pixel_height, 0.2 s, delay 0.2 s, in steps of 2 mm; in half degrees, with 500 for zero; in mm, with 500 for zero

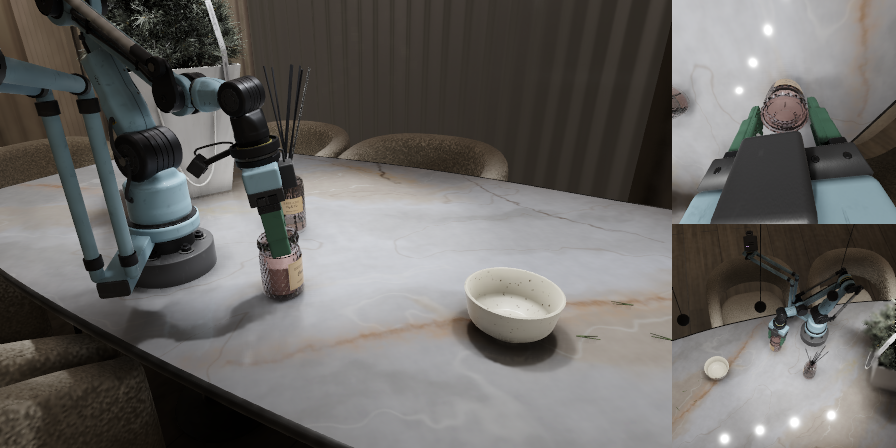R -99 286 607, 14 99 2, 17 0 -99, 64. Camera 1141, -2 40 92, 100 4 0

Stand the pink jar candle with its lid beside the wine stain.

R279240425497500514485
